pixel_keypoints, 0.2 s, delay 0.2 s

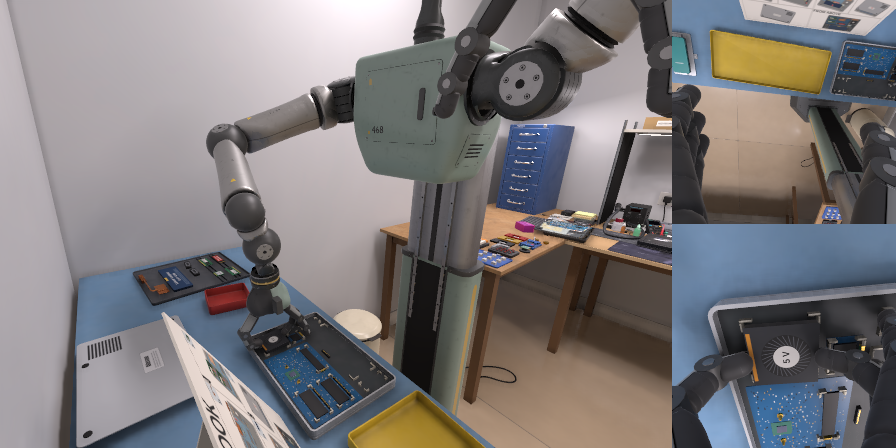R -145 264 711, 3 95 33, 80 -22 57, 47, tips 0 -33 131, 23 81 144, 0 31 132, -23 79 144. L 151 -98 236, -3 96 29, -64 -24 73, 126, tips 0 76 145, 23 -74 147, 0 -74 147, -23 -74 147. Base. Camera 482, 3 -96 -28

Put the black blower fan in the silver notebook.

R431599499420677495450658501t500498503i500500500m500502504r500500499 L736086500611314499833294499 B500500500
